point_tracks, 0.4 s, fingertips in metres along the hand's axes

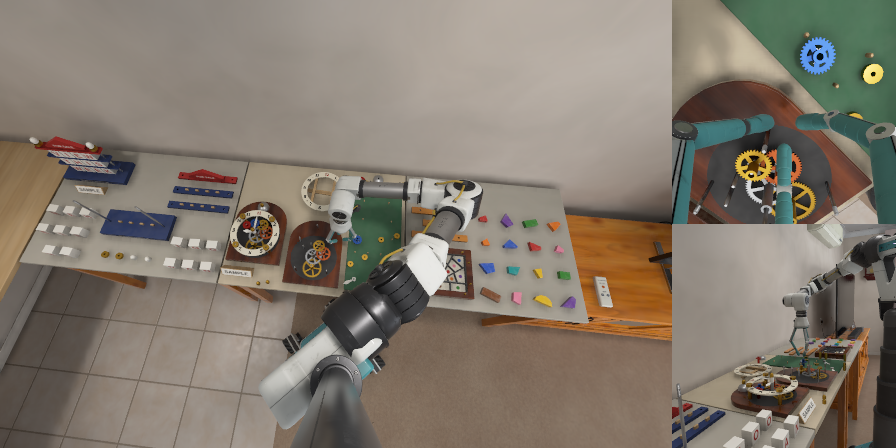R 15 55 1195, -1 39 92, 16 91 -38, 25, tips 0 -18 199, 16 11 199, -18 10 199. Base. Head -39 67. Camera 1228, 0 -39 -92
0: (339.3, 225.1, 1.084)
1: (337.8, 231.2, 1.203)
2: (339.6, 241.4, 1.186)
3 thumb: (0.000, -0.018, 0.199)
4 index: (0.016, 0.011, 0.199)
5 middle: (-0.018, 0.010, 0.199)
base: (0.000, 0.000, 0.000)
head: (-0.674, 1.170)

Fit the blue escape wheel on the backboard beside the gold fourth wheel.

0: (358.9, 223.9, 1.104)
1: (355.6, 229.5, 1.223)
2: (357.9, 240.2, 1.205)
3 thumb: (0.000, -0.020, 0.199)
4 index: (0.017, 0.011, 0.199)
5 middle: (-0.018, 0.011, 0.199)
